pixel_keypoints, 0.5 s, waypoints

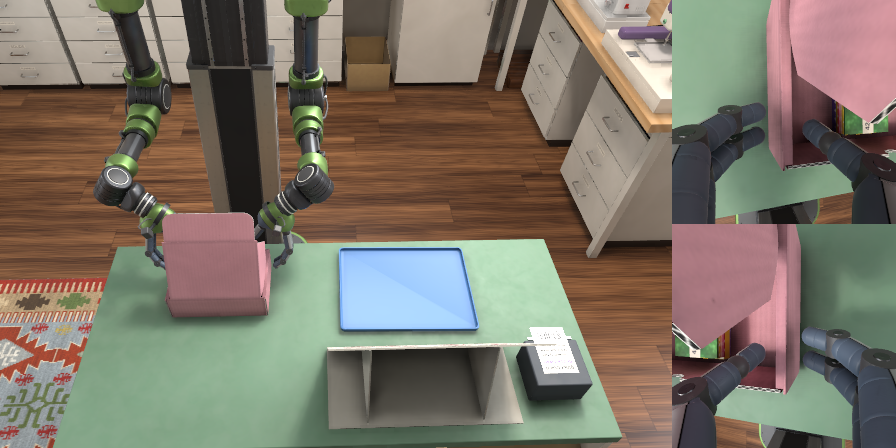R -409 91 1332, 24 89 39, -97 23 7, 31, tips 0 -25 146, 12 24 146, -12 24 147. L -174 88 1340, -24 90 38, -97 -21 -12, 31, tips 0 25 145, 12 -24 147, -12 -24 147. Base. Camera 1971, 1 -68 -74

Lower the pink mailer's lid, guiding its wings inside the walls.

R314470452341535446324542444t500500500i500500500m500500500 L438467452415531446438540445t500500500i500500500m500500500 B500500500
